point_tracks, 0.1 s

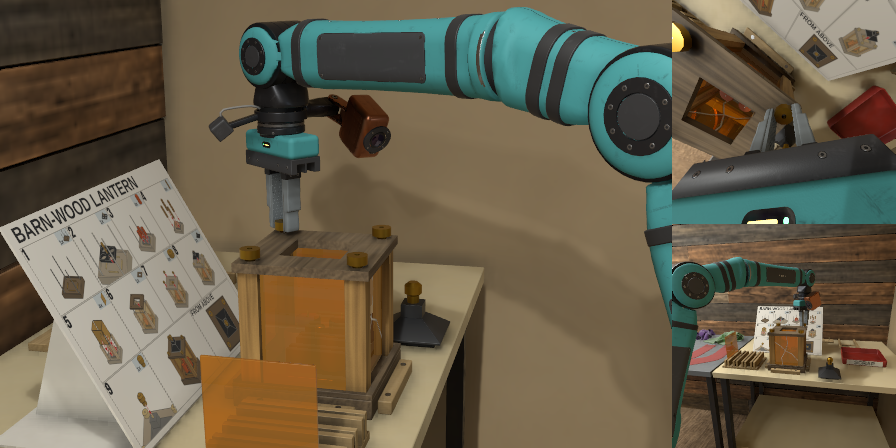R -71 -5 1307, 2 97 25, -60 -19 78, 23. Camera 518, -2 -97 -24
0: (280.4, 131.8, 1.278)
1: (292.1, 222.2, 1.290)
2: (274.4, 216.4, 1.324)

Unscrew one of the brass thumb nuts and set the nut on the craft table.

0: (280.7, 131.6, 1.277)
1: (294.8, 219.8, 1.302)
2: (272.0, 218.5, 1.311)
